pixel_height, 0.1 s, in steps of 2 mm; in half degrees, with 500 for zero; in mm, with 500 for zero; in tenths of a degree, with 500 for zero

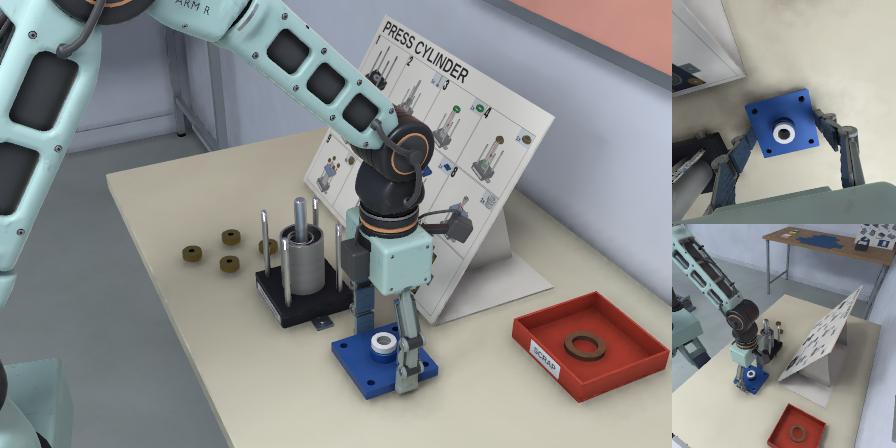R 50 653 745, 0 100 0, 43 1 -90, 95. Base. Camera 1474, -1 54 84, 100 1 0

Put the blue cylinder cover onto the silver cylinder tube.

R383330425500500500491 B500500500
